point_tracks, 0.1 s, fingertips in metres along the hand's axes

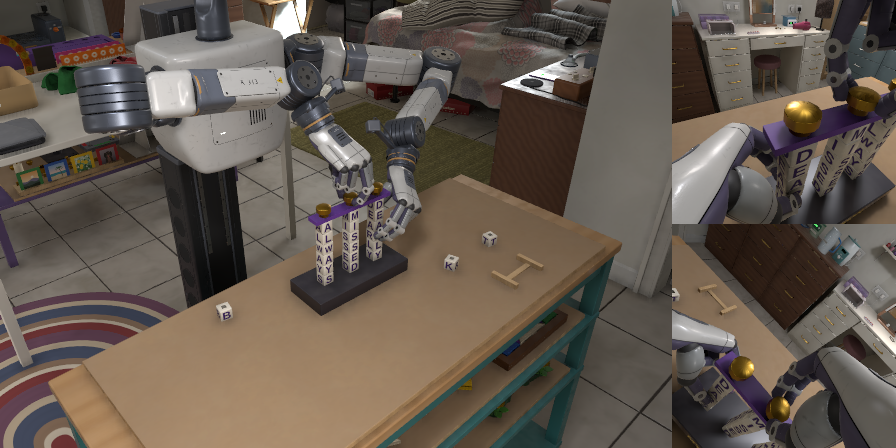R 27 -55 1117, 2 85 53, 82 30 -49, 20, tips 15 28 124, 24 63 125, 7 63 125, -10 40 58, -21 40 52. L 82 12 1210, -55 83 14, -50 -46 74, 19, tips 15 -30 125, 24 -65 125, 6 -63 125, -10 -43 56, -22 -42 51. Base. Camera 1564, -1 -85 -53
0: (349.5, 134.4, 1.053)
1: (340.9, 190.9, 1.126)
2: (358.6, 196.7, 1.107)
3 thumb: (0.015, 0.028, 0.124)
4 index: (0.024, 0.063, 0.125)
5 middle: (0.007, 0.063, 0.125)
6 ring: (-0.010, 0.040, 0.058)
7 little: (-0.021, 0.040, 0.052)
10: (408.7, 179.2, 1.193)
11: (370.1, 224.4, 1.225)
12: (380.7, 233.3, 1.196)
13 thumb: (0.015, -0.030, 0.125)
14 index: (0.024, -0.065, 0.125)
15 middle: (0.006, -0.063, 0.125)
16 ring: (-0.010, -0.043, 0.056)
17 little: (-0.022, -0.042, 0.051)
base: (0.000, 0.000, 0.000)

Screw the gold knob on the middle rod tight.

0: (350.2, 134.4, 1.053)
1: (347.1, 190.9, 1.126)
2: (353.6, 196.7, 1.107)
3 thumb: (0.017, 0.049, 0.117)
4 index: (0.022, 0.052, 0.122)
5 middle: (0.006, 0.053, 0.121)
6 ring: (-0.010, 0.041, 0.057)
7 little: (-0.021, 0.041, 0.052)
10: (408.8, 179.1, 1.194)
11: (372.2, 226.0, 1.219)
12: (378.8, 231.5, 1.201)
13 thumb: (0.017, -0.052, 0.117)
14 index: (0.022, -0.053, 0.122)
15 middle: (0.006, -0.053, 0.121)
17 little: (-0.021, -0.042, 0.051)
